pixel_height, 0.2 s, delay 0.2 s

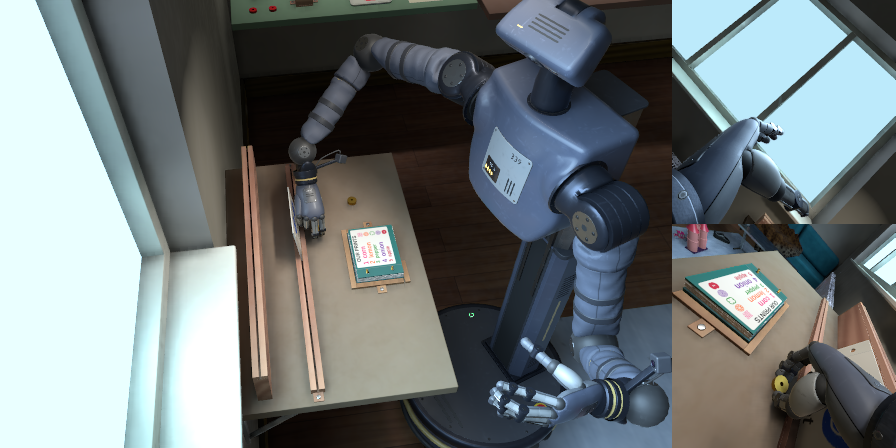R -79 1297 1118, -3 100 0, 20 0 -98, 18, tips 15 31 124, 24 65 125, 6 63 125, -10 40 60, -21 40 54. L 262 869 463, -81 -13 58, 54 26 80, 96, tips 15 12 123, 21 -106 124, 4 -106 125, -13 -107 122, -28 -104 102. Camera 1313, -1 75 66, 100 2 0

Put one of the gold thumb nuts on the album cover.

R318222043500487500485t502513496i499492498m500495498r500501497l500501498 L515365443
